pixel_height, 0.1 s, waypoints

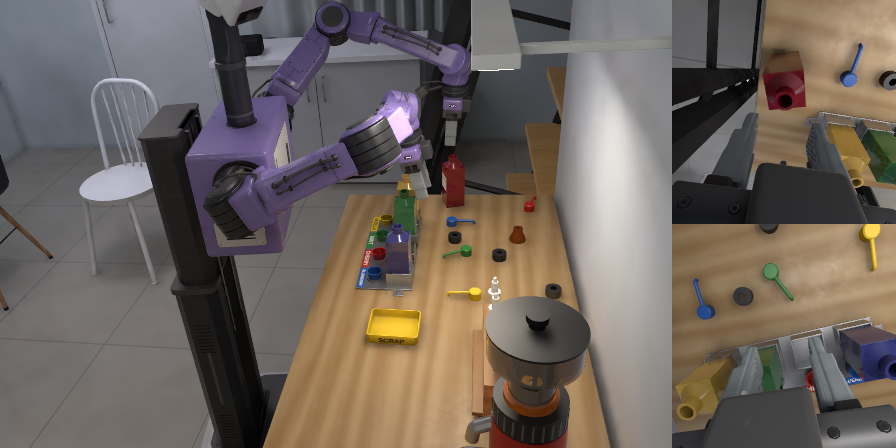R 141 712 1334, 23 97 -5, -24 1 -97, 46. L 248 697 1591, -7 100 1, -20 0 -98, 48. Base. Camera 905, -5 51 86, 100 10 0

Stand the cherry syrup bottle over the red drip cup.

R448194213499471504501 L453141192498496494498 B500500500
